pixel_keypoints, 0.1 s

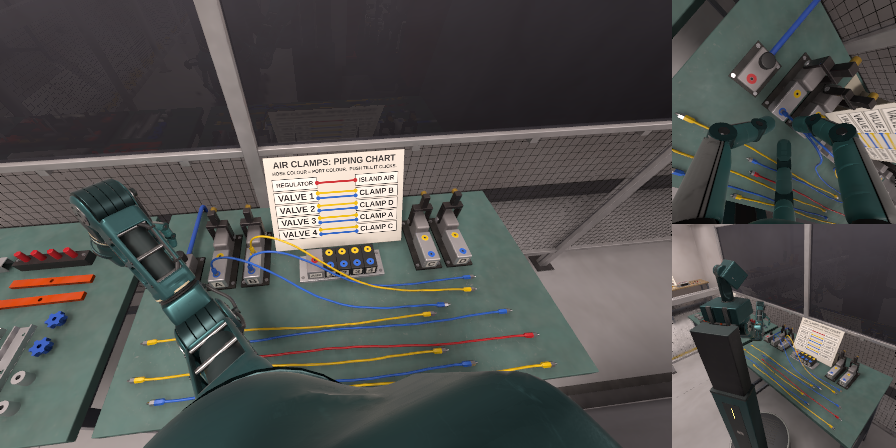R -398 67 637, 12 31 94, 92 -39 1, 25, tips 0 -21 153, 18 10 152, -18 10 152. Base. Head -34 51. Camera 750, 0 -63 -78

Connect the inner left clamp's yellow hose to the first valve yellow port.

R299518521335538521349528518t500501500i499500500m500500500 B500500500
